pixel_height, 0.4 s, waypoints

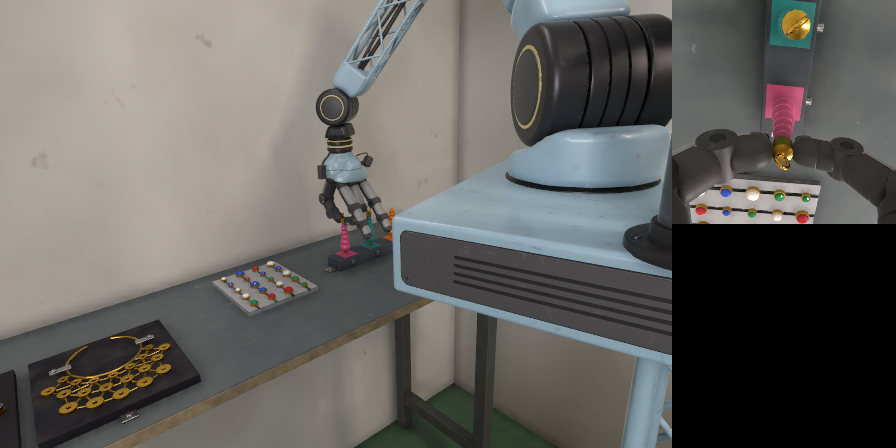R -4 342 1049, -1 100 1, 63 1 -78, 12, tips 0 -20 157, 30 119 162, 0 15 160, -30 118 163. Base. Camera 457, -2 31 95, 100 7 0

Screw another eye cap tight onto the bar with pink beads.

R342222114498595500488t500502500i500495504m500497499r500496503 B500500500
